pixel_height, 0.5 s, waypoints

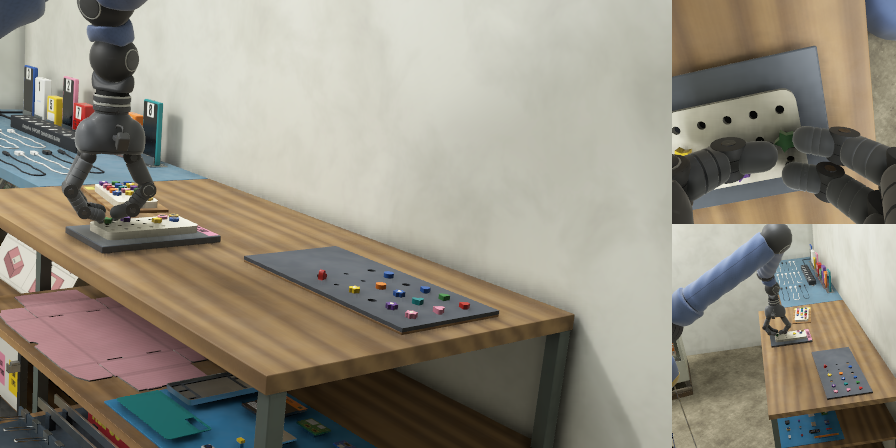R -345 390 1610, -1 100 0, -92 0 -39, 7, tips 0 -16 159, 15 16 160, -15 9 159. Base. Camera 429, 2 22 97, 100 -9 0

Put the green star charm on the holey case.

R106220035500500500497t500502499i500497499m500500500 B500500500
